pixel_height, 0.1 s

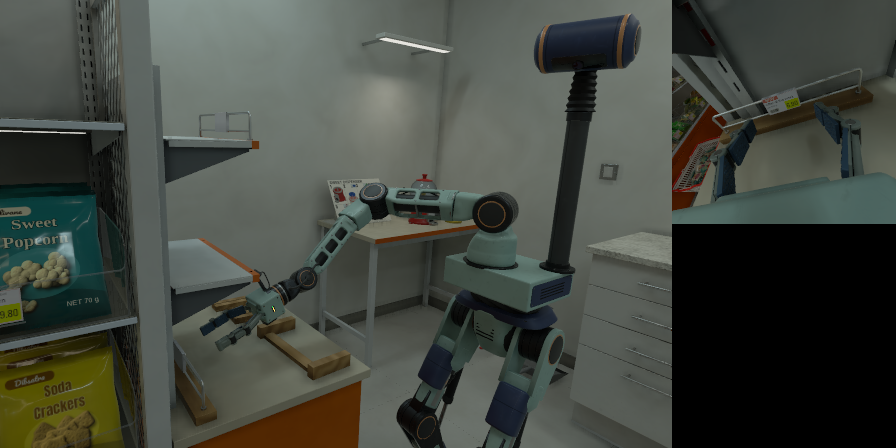R -288 499 978, -74 35 -57, -59 7 81, 100. Base. Camera 585, 1 20 98, 100 -3 0

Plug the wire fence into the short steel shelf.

R204341079508501505500
